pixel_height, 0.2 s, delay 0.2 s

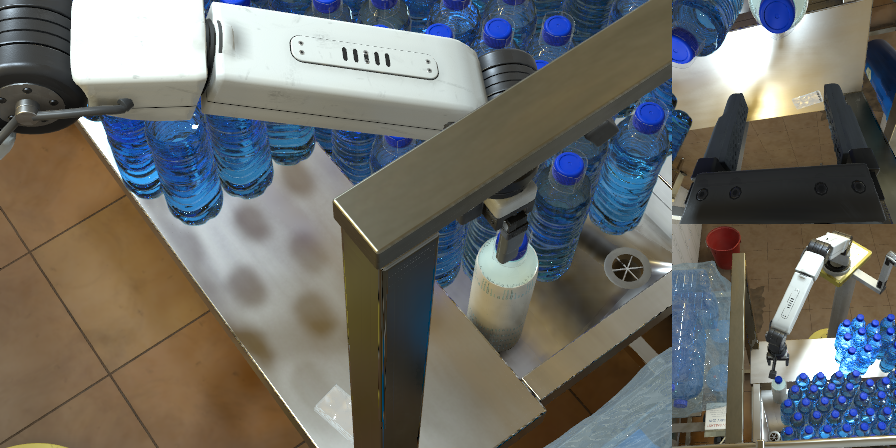R 105 877 494, 0 100 0, 51 0 -86, 57. Camera 1075, -3 87 49, 100 3 0

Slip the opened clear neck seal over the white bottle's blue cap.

R479223201500500500500
